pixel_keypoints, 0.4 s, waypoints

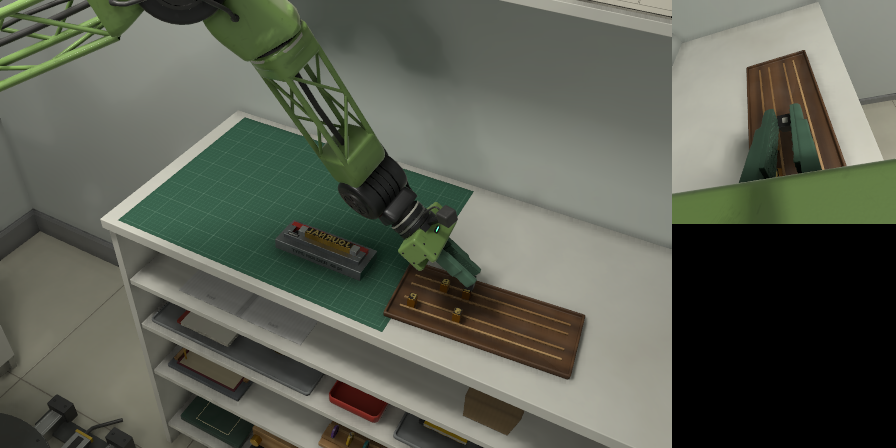R 239 96 1163, 74 67 11, -43 59 -68, 16. Base. Camera 924, 1 -76 -65

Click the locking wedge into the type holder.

R512466550563530543559540553 B500500500
